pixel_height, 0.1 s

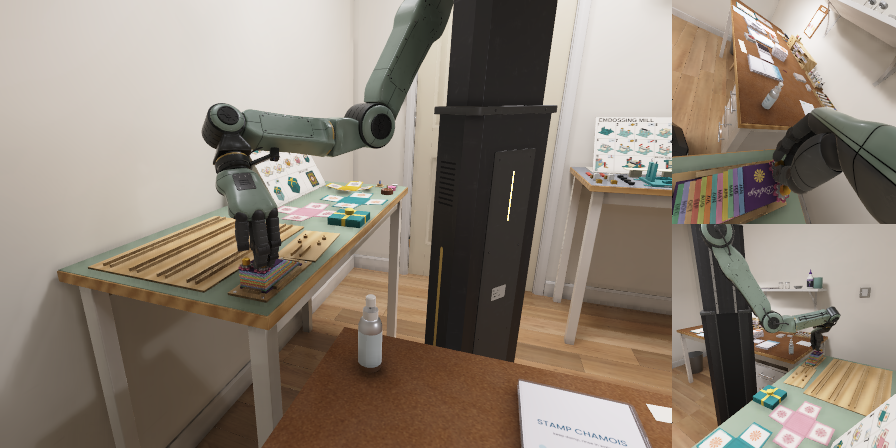R -141 269 663, 0 100 0, 48 0 -88, 5, tips 20 44 148, 31 68 150, 8 68 149, -13 49 73. Base. Camera 342, 0 30 95, 100 1 0

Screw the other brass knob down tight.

R261256072500534500495t501508498i499494498m500497499r500501498 B500500500
